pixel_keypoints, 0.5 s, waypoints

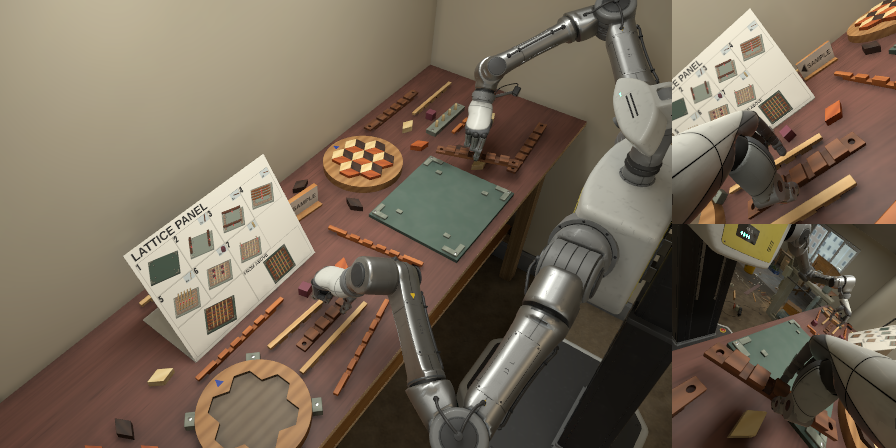R 415 -209 1717, 1 73 68, -34 64 -69, 10, tips 16 33 133, 17 70 135, 7 48 68, -11 47 60. L -5 182 1372, -2 68 73, 78 47 -41, 27, tips 14 -21 134, 16 -80 135, 6 -47 80, -11 -44 72. Base. Camera 1966, -2 -70 -71

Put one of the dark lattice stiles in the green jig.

R638359486632407484628413489t503541480i509453474m500500500r500500500 L498567500505623499488605501t500500500i500500500m500500500r500500500 B500500500
